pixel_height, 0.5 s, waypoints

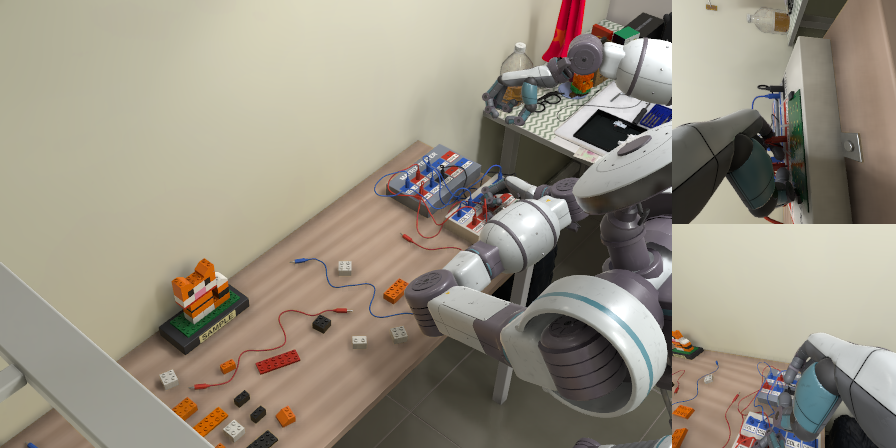R 389 1288 1747, -38 82 -43, -75 0 66, 7, tips 24 39 134, 26 77 135, 9 54 93. L 356 1512 1662, -81 58 -4, 12 9 -99, 5, tips 24 -40 133, 26 -76 135, 9 -54 93. Camera 1560, -1 68 73, 100 1 0

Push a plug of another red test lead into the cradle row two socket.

R500121272500500500501t500500500i500500500m500500500 L482206069500500500499t500499500i500500500m500500500
